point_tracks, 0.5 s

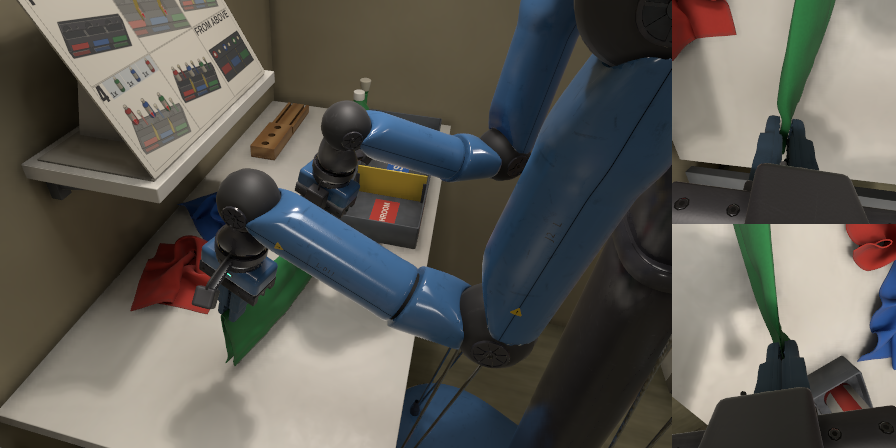R -37 5 896, -23 68 69, -83 -51 23, 3. L -155 125 737, -23 68 69, 83 51 -23, 10. Base. Camera 704, 3 -79 -62
0: (329.6, 176.4, 0.813)
1: (320.0, 229.1, 0.893)
2: (309.4, 222.5, 0.898)
10: (239.3, 255.0, 0.654)
11: (239.0, 311.7, 0.733)
12: (223.6, 300.8, 0.740)
base: (0.000, 0.000, 0.000)

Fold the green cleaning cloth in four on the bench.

0: (328.5, 175.1, 0.811)
1: (318.7, 227.6, 0.892)
2: (307.7, 220.3, 0.898)
10: (234.3, 252.1, 0.655)
11: (233.0, 307.9, 0.735)
12: (218.9, 297.2, 0.742)
